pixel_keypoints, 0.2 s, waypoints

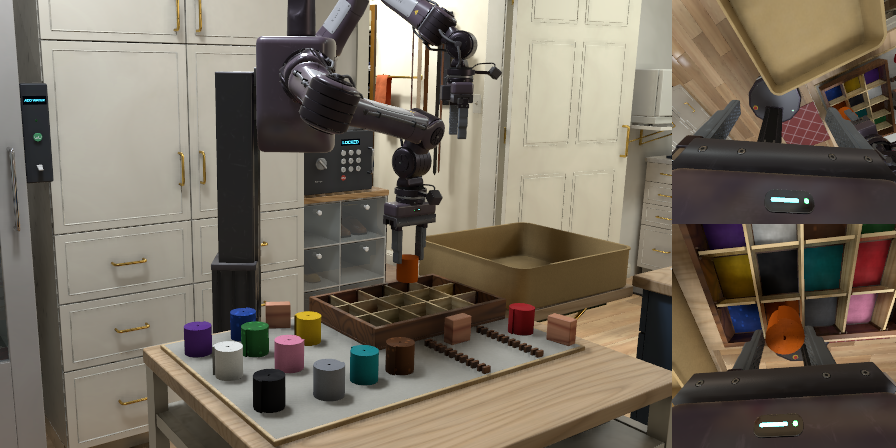R 159 70 1615, -1 98 21, -83 10 -55, 51. L 299 -226 1811, -1 98 21, 2 21 -98, 110. Base. Camera 523, 1 -98 -21

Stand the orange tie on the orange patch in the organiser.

R573471504582548502560553506 L622288500624365500615358500 B500500500
